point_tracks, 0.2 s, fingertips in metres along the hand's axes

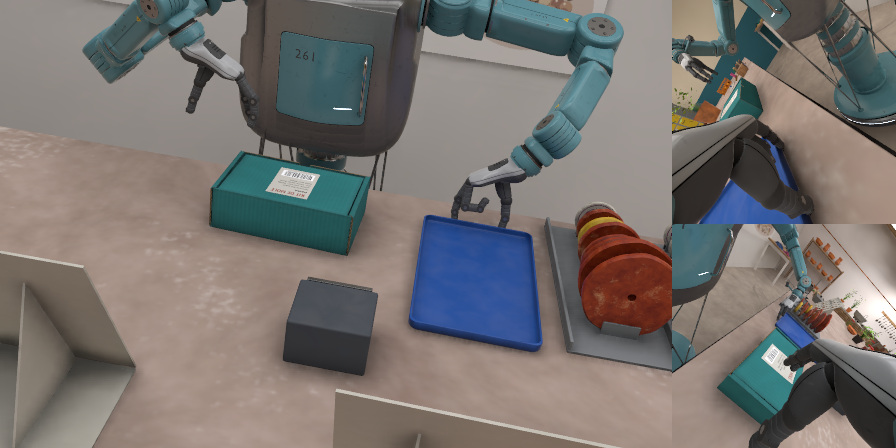R -208 -203 1443, -10 87 49, 97 18 -13, 96, tips 15 -12 123, 21 104 125, 4 106 125. L 277 -5 1544, -15 94 32, 98 19 -8, 53, tips 16 0 124, 15 -93 125, 7 -44 74. Base. Camera 747, 12 -86 -50
0: (222.4, 47.5, 1.384)
1: (190.5, 106.5, 1.451)
2: (251.3, 117.0, 1.435)
3 thumb: (0.015, -0.012, 0.123)
4 index: (0.021, 0.104, 0.125)
5 middle: (0.004, 0.106, 0.125)
10: (490.3, 161.2, 1.506)
11: (495.8, 223.8, 1.541)
12: (458.6, 216.9, 1.547)
13 thumb: (0.016, 0.000, 0.124)
14 index: (0.015, -0.093, 0.125)
15 middle: (0.007, -0.044, 0.074)
base: (0.000, 0.000, 0.000)

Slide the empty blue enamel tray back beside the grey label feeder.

0: (222.3, 47.6, 1.384)
1: (190.4, 106.6, 1.451)
2: (251.3, 117.0, 1.435)
3 thumb: (0.016, -0.012, 0.123)
4 index: (0.021, 0.106, 0.124)
5 middle: (0.004, 0.107, 0.125)
10: (489.8, 169.8, 1.475)
11: (495.6, 234.6, 1.504)
12: (457.5, 227.4, 1.510)
13 thumb: (0.015, -0.001, 0.124)
14 index: (0.014, -0.094, 0.126)
15 middle: (0.007, -0.044, 0.073)
